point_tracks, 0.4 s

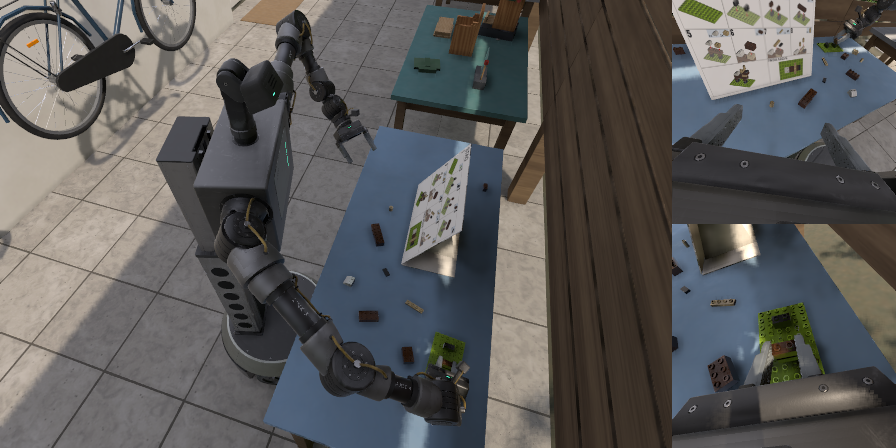R 326 410 1101, 30 -18 94, 92 30 -24, 31. L 100 -272 1449, 52 85 0, -79 48 -38, 110. Base. Camera 1170, 0 -62 -79
0: (444.6, 386.7, 0.989)
1: (437.3, 359.2, 1.107)
2: (454.4, 366.0, 1.095)
10: (344.6, 126.1, 1.449)
11: (347.7, 159.6, 1.424)
12: (373.4, 145.8, 1.473)
base: (0.000, 0.000, 0.000)

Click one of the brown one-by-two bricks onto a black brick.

0: (443.9, 387.1, 0.992)
1: (438.3, 360.3, 1.109)
2: (452.2, 365.8, 1.099)
10: (344.6, 126.1, 1.449)
11: (347.6, 159.6, 1.424)
12: (373.4, 145.8, 1.473)
